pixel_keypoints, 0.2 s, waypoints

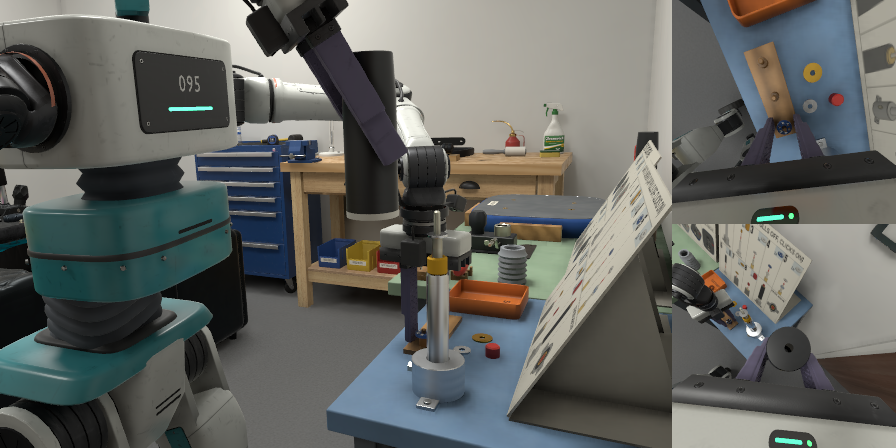R 42 -73 518, 53 81 26, 18 19 -96, 49. L 137 171 845, 4 98 21, 80 9 -59, 36. Base. Camera 1167, -4 -98 -20

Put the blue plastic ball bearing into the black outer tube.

R474210500535378491552384510 L587553500593668512582663487 B500500500
